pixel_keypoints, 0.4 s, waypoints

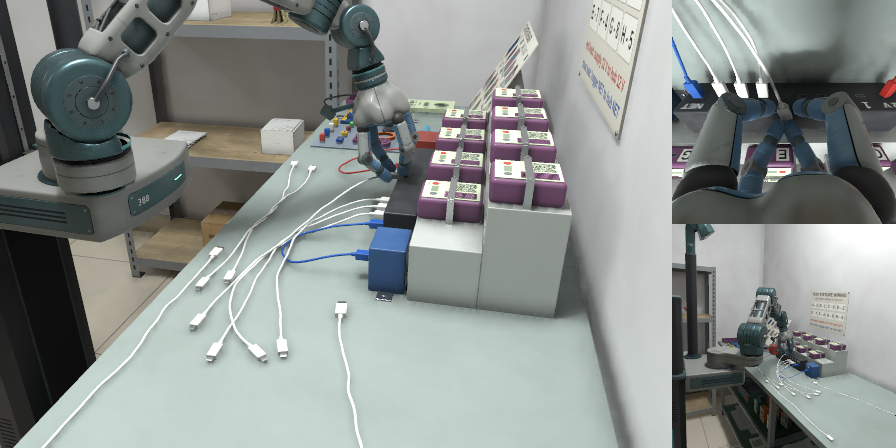R 116 -106 1090, 32 88 35, 82 -45 37, 20, tips 0 -28 158, 29 0 157, 0 10 157, -10 0 157. Base. Camera 1276, -1 -90 -44

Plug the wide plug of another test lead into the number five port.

R525334514555421505564410498t500500500i502500500m500492496r508500496 B500500500
